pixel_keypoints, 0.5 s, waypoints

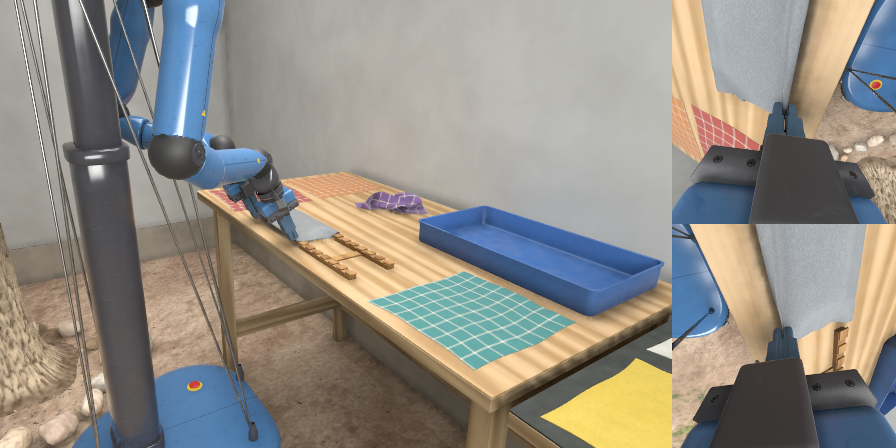R -118 28 1310, 34 79 51, 77 -54 33, 2. L -240 -35 1484, 34 78 52, -77 55 -32, 7. Base. Camera 478, 1 -95 -32

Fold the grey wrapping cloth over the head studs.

R440456503451518500464504506 L404429502415485499429473504 B500500500
